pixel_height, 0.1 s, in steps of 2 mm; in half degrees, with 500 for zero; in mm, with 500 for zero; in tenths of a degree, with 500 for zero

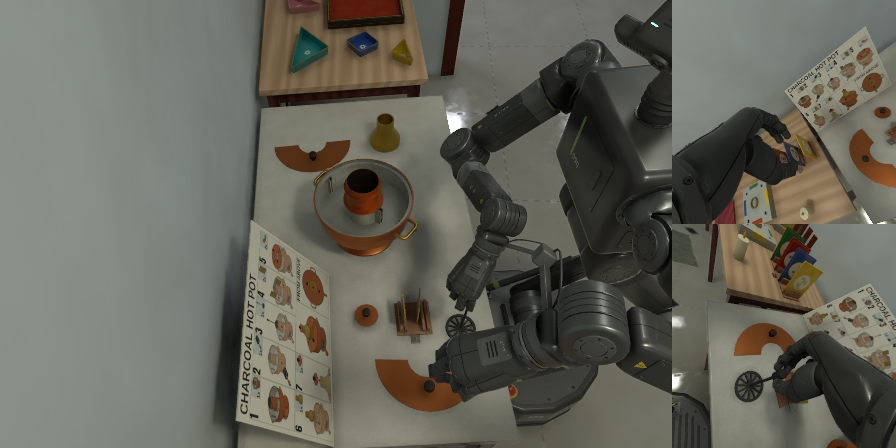R 234 1056 504, 0 100 0, -61 0 -79, 10, tips 15 31 125, 24 56 126, 6 56 126, -10 40 66, -21 39 60. L 142 731 240, 0 100 1, 100 0 3, 36, tips 15 -21 124, 24 -72 126, 6 -73 125, -10 -40 65, -21 -39 59. Base. Camera 1932, -5 82 57, 100 6 0

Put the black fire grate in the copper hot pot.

R468301438500500500490t502513496i499495497m500495497r500500497l501500497 L466370601500500500499t500500500i500500500m500500500r500500499l500500500 B500500500
